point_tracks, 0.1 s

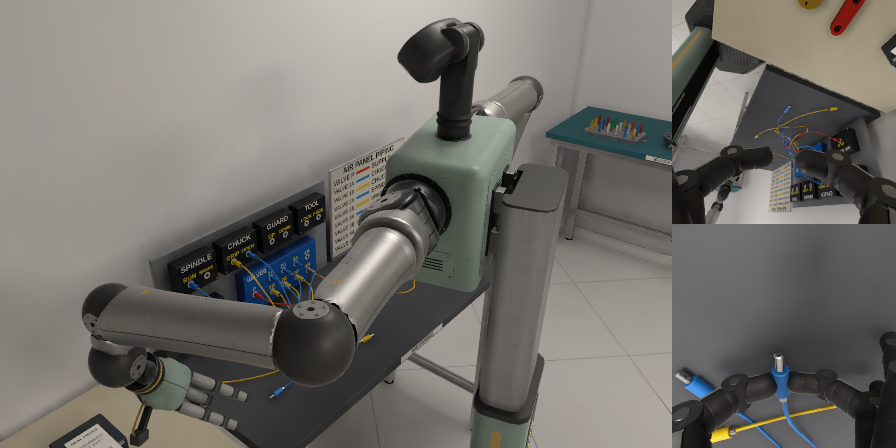R 401 126 1979, -17 81 56, -70 30 -65, 6, tips 0 -14 128, 23 85 142, 0 9 130, -23 83 143. L -251 297 1039, 21 48 85, -94 -14 31, 17, tips 0 18 129, 23 -103 129, 0 -16 131, -23 -103 129. Base. Camera 1077, -2 -88 -47
0: (469.8, 232.2, 1.913)
1: (461.2, 260.7, 1.988)
2: (456.7, 263.4, 1.971)
3: (0.000, -0.014, 0.128)
4: (0.023, 0.085, 0.142)
5: (0.000, 0.009, 0.130)
6: (-0.023, 0.083, 0.143)
10: (154.8, 379.5, 0.936)
11: (178.0, 395.5, 1.044)
12: (196.7, 400.4, 1.033)
13: (0.000, 0.018, 0.129)
14: (0.023, -0.103, 0.129)
15: (0.000, -0.016, 0.131)
16: (-0.023, -0.103, 0.129)
base: (0.000, 0.000, 0.000)

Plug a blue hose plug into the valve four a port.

0: (467.1, 235.1, 1.898)
1: (459.1, 263.5, 1.974)
2: (454.5, 265.0, 1.964)
3: (0.000, -0.007, 0.124)
4: (0.023, 0.082, 0.143)
5: (0.000, -0.004, 0.122)
6: (-0.023, 0.078, 0.145)
10: (154.7, 379.4, 0.936)
11: (177.9, 395.3, 1.044)
12: (196.7, 400.2, 1.033)
14: (0.023, -0.102, 0.130)
15: (0.000, -0.017, 0.131)
